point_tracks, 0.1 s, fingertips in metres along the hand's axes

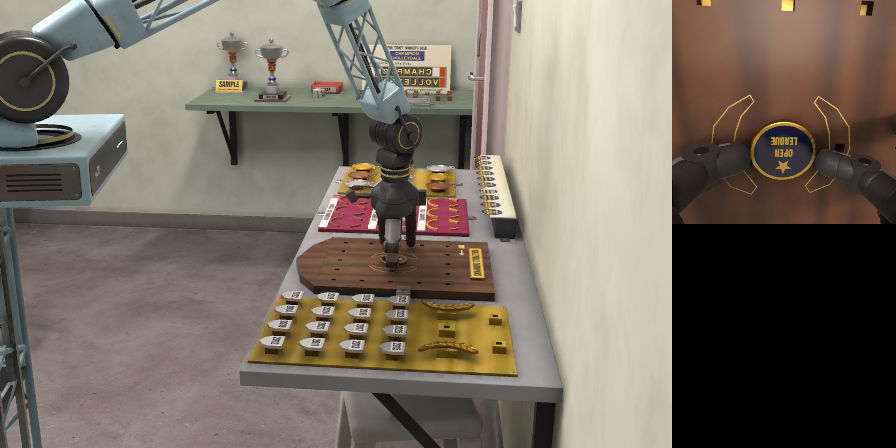R 125 69 1833, 1 93 37, 14 -37 92, 53, tips 0 -40 163, 30 102 174, 0 36 162, -30 97 175. Base. Camera 651, 0 -95 -30
0: (393.9, 202.8, 1.788)
1: (392.0, 262.5, 1.800)
2: (394.5, 248.6, 1.867)
3 thumb: (0.000, -0.040, 0.163)
4 index: (0.030, 0.102, 0.174)
5 middle: (0.000, 0.036, 0.162)
6 ring: (-0.030, 0.097, 0.175)
base: (0.000, 0.000, 0.000)

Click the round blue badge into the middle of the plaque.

0: (393.5, 201.5, 1.790)
1: (392.0, 260.5, 1.802)
2: (393.8, 248.6, 1.862)
3 thumb: (0.000, -0.038, 0.160)
4 index: (0.030, 0.125, 0.157)
5 middle: (0.000, 0.029, 0.160)
6 ring: (-0.030, 0.125, 0.157)
